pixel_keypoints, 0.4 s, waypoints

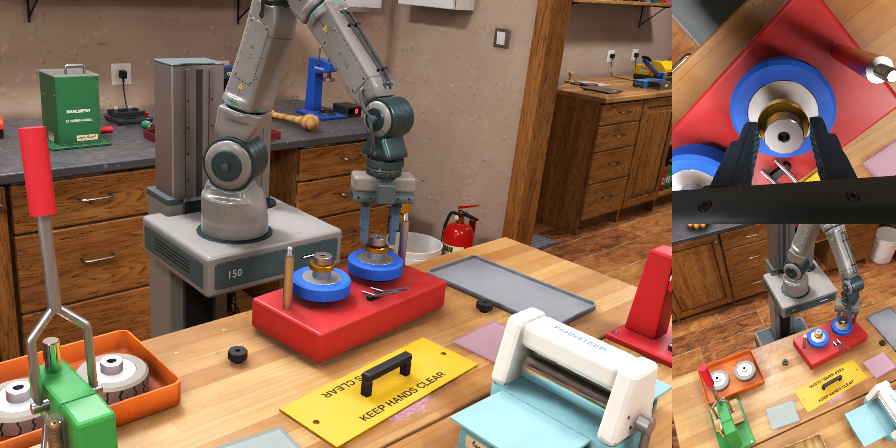R 78 24 1327, -6 94 33, 99 2 13, 41. Base. Camera 599, 7 -94 -33

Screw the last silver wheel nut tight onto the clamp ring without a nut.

R546425500528521490554514509 B500500500
